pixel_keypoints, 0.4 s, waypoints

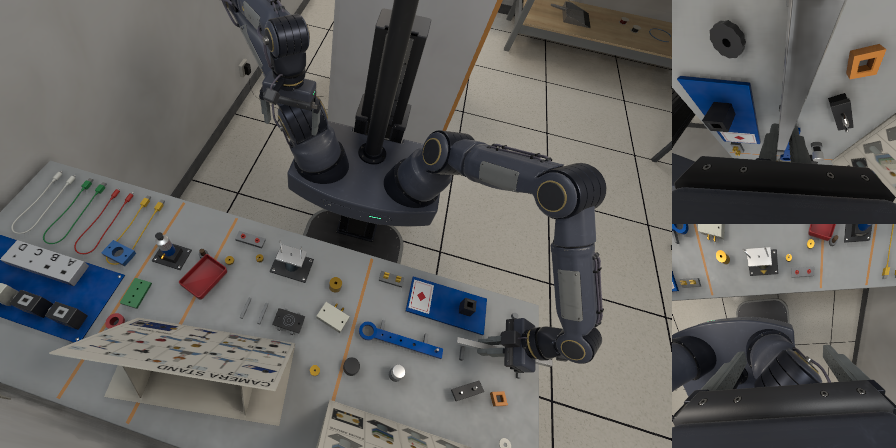R -110 -246 910, -7 53 85, -96 -26 8, 110. L 370 308 930, -56 31 77, -28 80 -53, 14. Base. Camera 1002, 7 -53 -85

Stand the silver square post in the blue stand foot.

R453286500480358500430340500 L674633464646660483647649475 B500500500
